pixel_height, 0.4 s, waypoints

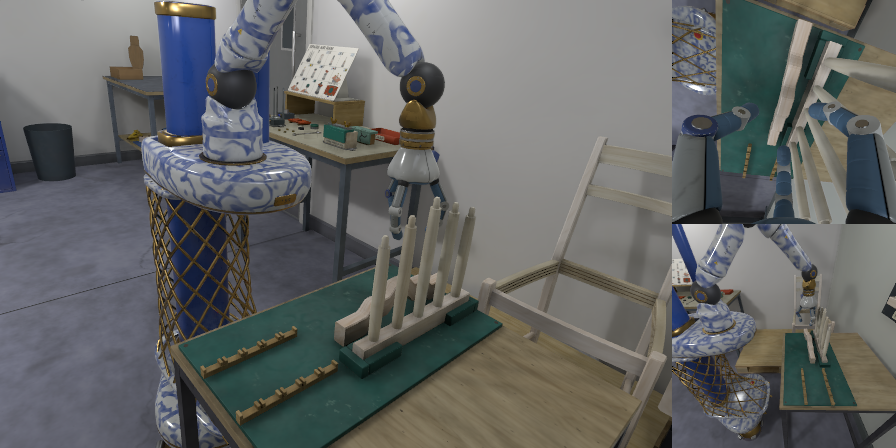R 156 312 750, 3 100 -5, 45 -6 -89, 65, tips 0 -41 147, 35 20 147, -36 20 146. Base. Camera 493, 3 39 92, 100 -7 0

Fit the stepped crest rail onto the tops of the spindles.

R400271096498469500501t500500500i500500500m501500500 B500500500
